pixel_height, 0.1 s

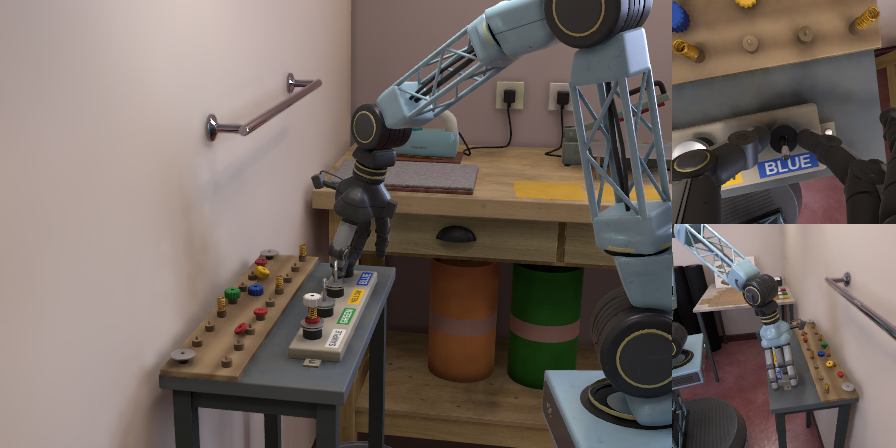R 19 566 1652, -22 96 15, 42 -4 91, 26, tips 0 -26 176, 30 103 173, 0 23 178, -30 102 172. Camera 607, 0 28 96, 100 0 0

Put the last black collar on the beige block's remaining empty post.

R345263037500500500485t500504499i500499500m500493498r500500500
